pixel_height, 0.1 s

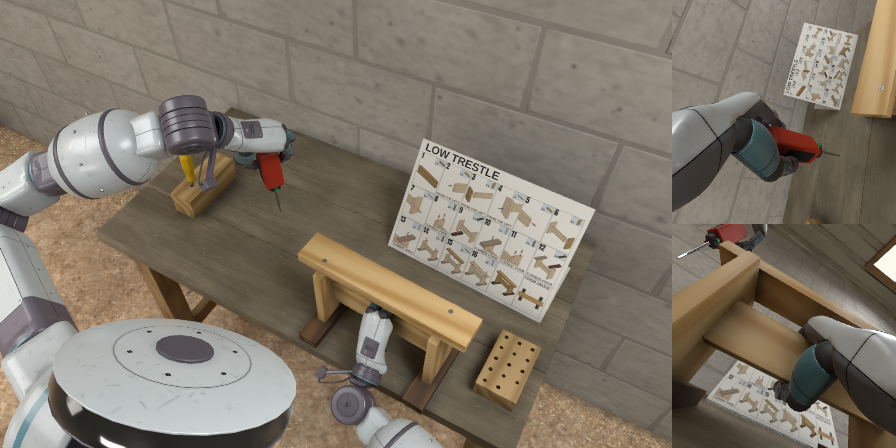R 80 1122 714, 46 20 86, 10 -98 17, 22, tips 22 31 149, 30 80 151, 5 66 152. L -180 828 877, -8 87 48, -95 8 -30, 34, tips 27 -29 153, 30 -86 155, 5 -81 154. Base. Camera 1222, -3 77 64, 100 4 0

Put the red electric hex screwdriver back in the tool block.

R392297100499500500485t503541486i499486497m501492497 L254147382500491499485t503472492i500520495m501507497 B500500500
